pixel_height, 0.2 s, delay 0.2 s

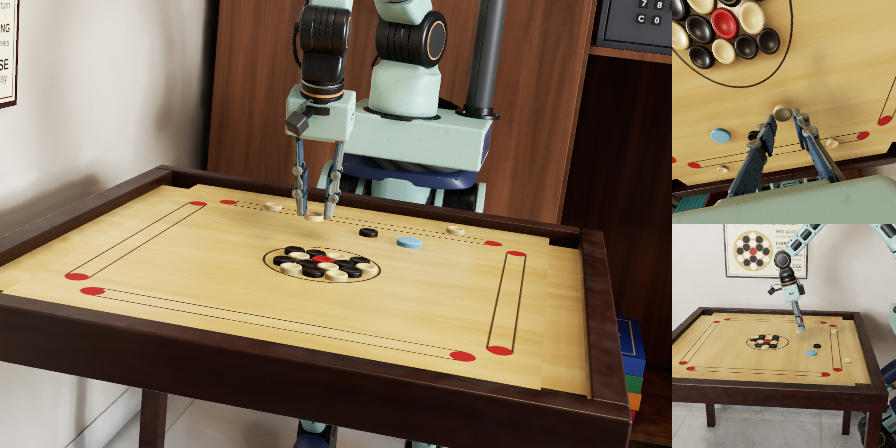R 8 371 1564, 4 96 27, -99 0 14, 29. Base. Camera 428, 3 25 97, 99 -11 0

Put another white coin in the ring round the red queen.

R312221042499507500494 B500500500
